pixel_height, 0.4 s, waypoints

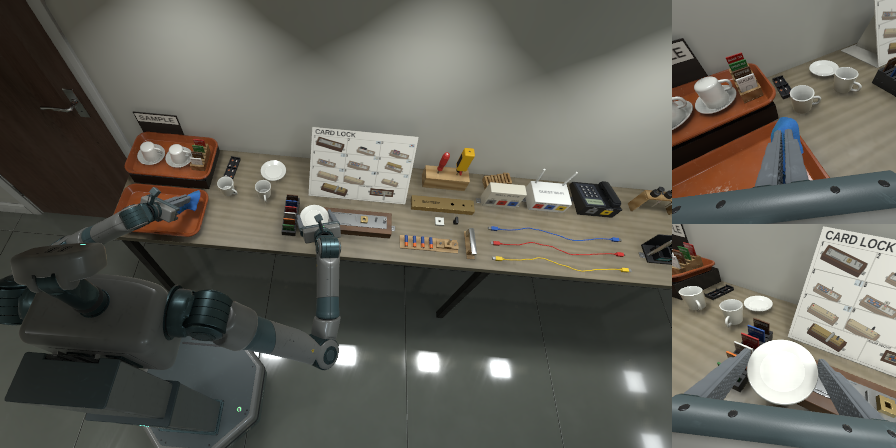R -5 1308 765, -19 57 80, 97 0 23, 110. L -504 1308 824, 34 63 70, 90 0 -44, 5. Base. Camera 1427, 5 87 49, 100 -6 0

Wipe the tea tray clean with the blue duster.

R314215118500500500490 L155193106500472500501 B500500500
